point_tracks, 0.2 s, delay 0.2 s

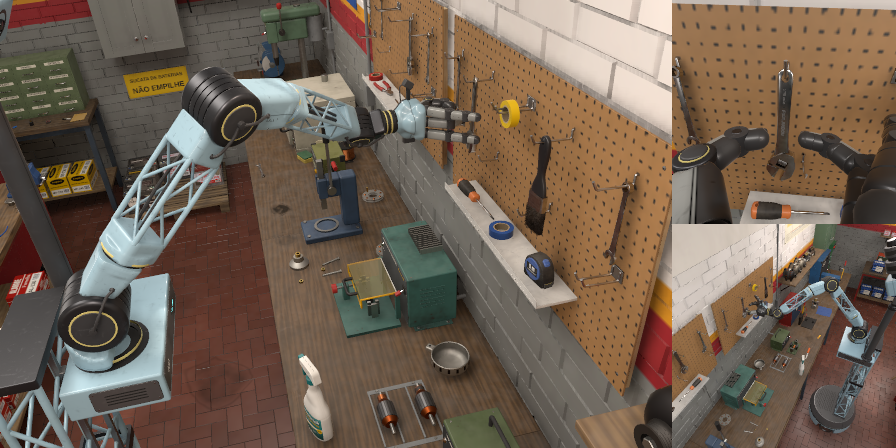R 317 -295 1533, 97 -19 18, 25 51 -82, 35, tips 0 -30 158, 30 124 157, 0 28 160, -30 122 160. Camera 1476, -10 -84 -54
0: (413.7, 116.6, 1.511)
1: (452.9, 105.6, 1.555)
2: (461.8, 113.0, 1.510)
3: (0.000, -0.030, 0.158)
4: (0.030, 0.124, 0.157)
5: (0.000, 0.028, 0.160)
6: (-0.030, 0.122, 0.160)

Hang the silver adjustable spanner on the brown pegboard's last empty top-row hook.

0: (376.4, 122.7, 1.500)
1: (417.1, 111.6, 1.544)
2: (424.9, 119.2, 1.499)
6: (-0.030, 0.124, 0.157)
